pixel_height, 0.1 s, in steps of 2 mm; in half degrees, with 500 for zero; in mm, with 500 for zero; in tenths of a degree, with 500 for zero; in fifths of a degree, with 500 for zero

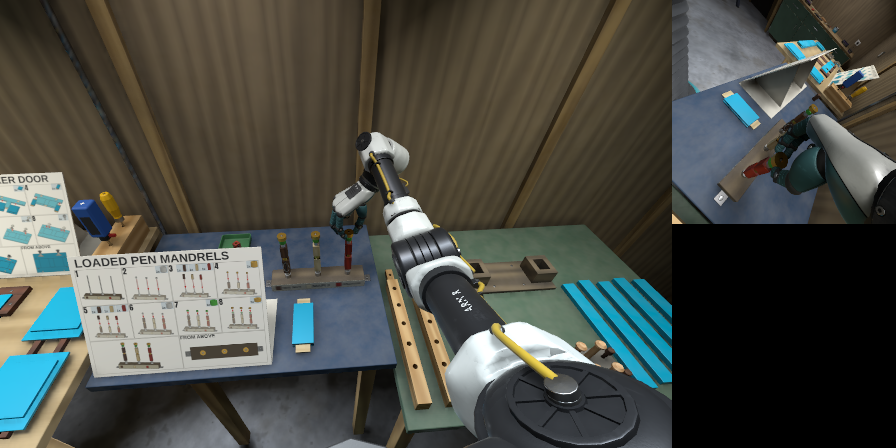R 34 552 592, 0 100 0, -94 0 -33, 18, tips 15 29 124, 24 62 125, 6 62 125, -10 40 66, -21 40 59. Base. Head -33 41. Camera 1557, 0 66 75, 100 0 0

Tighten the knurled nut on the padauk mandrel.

R348230502500503500484t501516496i499495498m500494498r500500497l500500497
